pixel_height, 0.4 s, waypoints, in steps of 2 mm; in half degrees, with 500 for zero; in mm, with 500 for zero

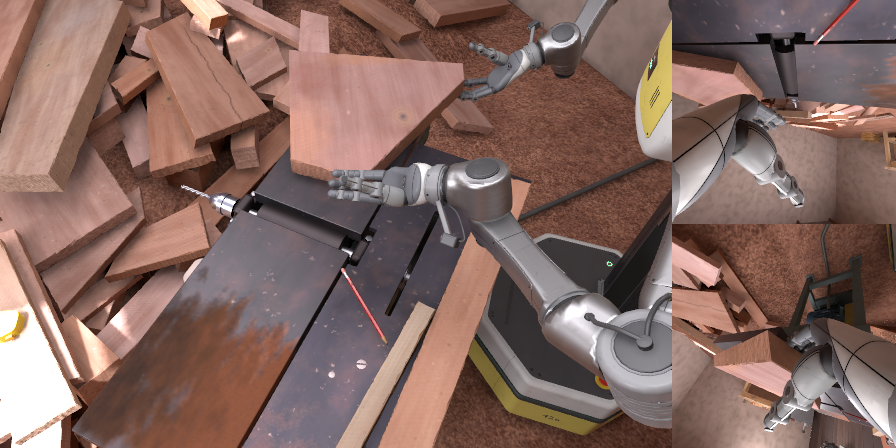R 311 840 1121, -97 -22 -5, -21 97 -13, 104, tips 9 -10 133, 25 110 136, 6 111 136, -11 112 131. L 8 693 605, -99 -17 0, 13 -78 -61, 104, tips 9 10 133, 25 -110 136, 6 -113 135, -12 -114 131. Camera 1678, 0 79 61, 100 0 0

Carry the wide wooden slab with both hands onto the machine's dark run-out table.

R476069414500500499497t500500500i499495502m500499500r500501500 L323234488539464491499t500499500i500497499r500500500
